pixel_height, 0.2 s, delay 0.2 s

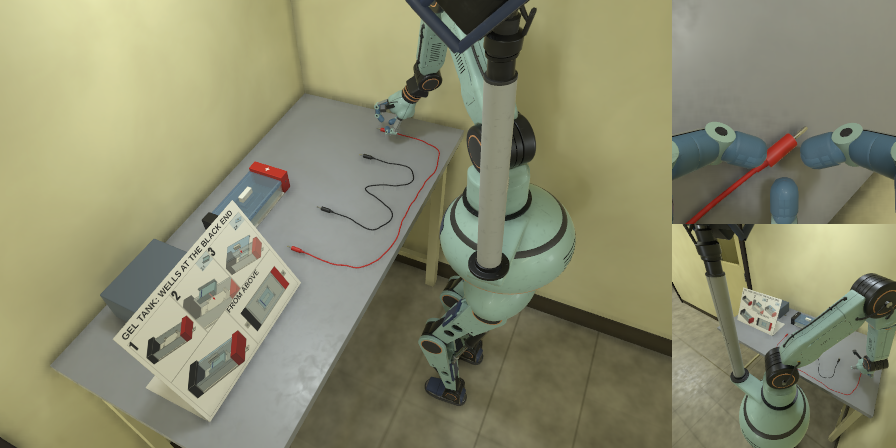R 70 1039 1374, -49 84 22, -1 -26 97, 24, tips 0 -20 132, 17 10 132, -17 10 132. Base. Camera 1078, -7 74 67, 100 9 0

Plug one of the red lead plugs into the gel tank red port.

R383128011500500500491t500504499i495498498m505497498 B500500500
